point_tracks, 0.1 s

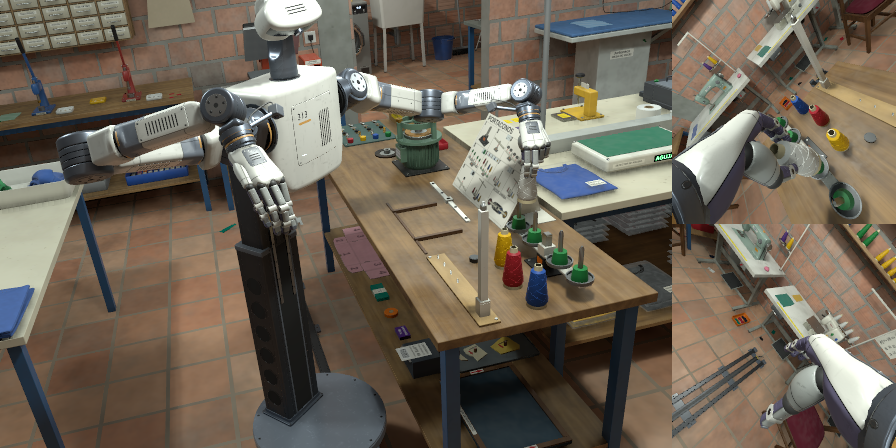R -120 -16 1200, 9 90 43, 59 30 -75, 96, tips 15 -12 123, 21 106 124, 4 106 125, -13 107 122, -28 104 102. L 544 -152 1789, 10 89 43, 3 -44 90, 32, tips 15 -23 124, 23 -69 125, 7 -70 125, -10 -42 56, -22 -41 51. Base. Camera 976, -10 -89 -44
0: (263.2, 155.3, 1.148)
1: (257.1, 206.1, 1.243)
2: (288.4, 223.9, 1.156)
3: (0.015, -0.012, 0.123)
4: (0.021, 0.106, 0.124)
5: (0.004, 0.106, 0.125)
6: (-0.013, 0.107, 0.122)
7: (-0.028, 0.104, 0.102)
10: (527.9, 128.8, 1.737)
11: (524.6, 166.1, 1.812)
12: (529.0, 172.7, 1.766)
13: (0.015, -0.023, 0.124)
14: (0.023, -0.069, 0.125)
15: (0.007, -0.070, 0.125)
16: (-0.010, -0.042, 0.056)
17: (-0.022, -0.041, 0.051)
base: (0.000, 0.000, 0.000)

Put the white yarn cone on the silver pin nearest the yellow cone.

0: (262.8, 155.5, 1.147)
1: (256.8, 206.3, 1.243)
2: (288.1, 224.2, 1.156)
10: (536.4, 133.3, 1.724)
11: (534.0, 171.6, 1.792)
12: (537.3, 176.4, 1.759)
13: (0.018, -0.052, 0.115)
14: (0.022, -0.054, 0.121)
15: (0.006, -0.055, 0.120)
16: (-0.011, -0.042, 0.056)
17: (-0.021, -0.041, 0.052)
